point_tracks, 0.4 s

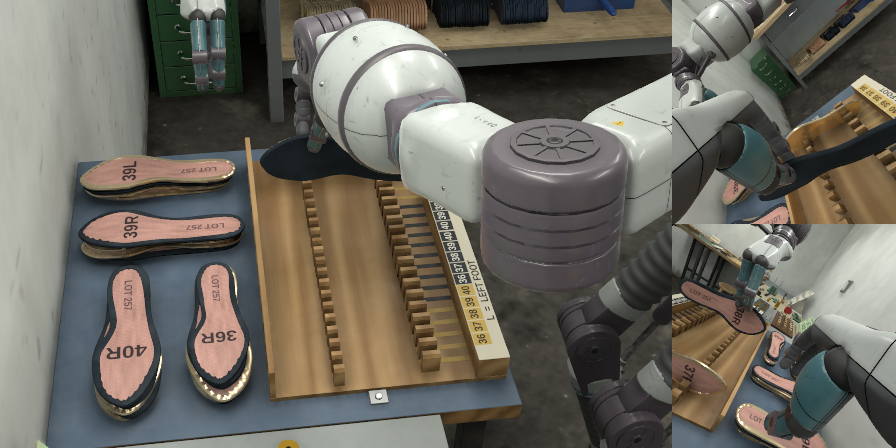R -195 -238 1521, 4 93 36, 12 35 -93, 66, tips 21 15 153, 30 100 155, 6 102 155. L -30 -131 1385, -16 72 67, 13 69 -71, 3, tips 21 -45 154, 30 -67 155, 6 -68 154. Base. Camera 993, 1 -75 -66
0: (205.0, -5.5, 1.477)
1: (211.4, 66.4, 1.560)
2: (211.5, 77.7, 1.481)
3: (0.021, 0.015, 0.153)
4: (0.030, 0.100, 0.155)
5: (0.006, 0.102, 0.155)
10: (326.4, 62.2, 1.304)
11: (314.8, 137.0, 1.377)
12: (313.0, 127.2, 1.393)
13: (0.021, -0.045, 0.154)
14: (0.030, -0.067, 0.155)
15: (0.006, -0.068, 0.154)
base: (0.000, 0.000, 0.000)

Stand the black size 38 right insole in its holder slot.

0: (199.4, 16.5, 1.448)
1: (206.1, 85.1, 1.541)
2: (206.2, 102.5, 1.456)
3: (0.021, 0.011, 0.153)
4: (0.030, 0.105, 0.155)
5: (0.006, 0.106, 0.155)
10: (325.1, 77.2, 1.322)
11: (316.0, 150.2, 1.395)
12: (313.8, 141.6, 1.409)
13: (0.023, -0.063, 0.148)
14: (0.029, -0.054, 0.151)
15: (0.006, -0.063, 0.152)
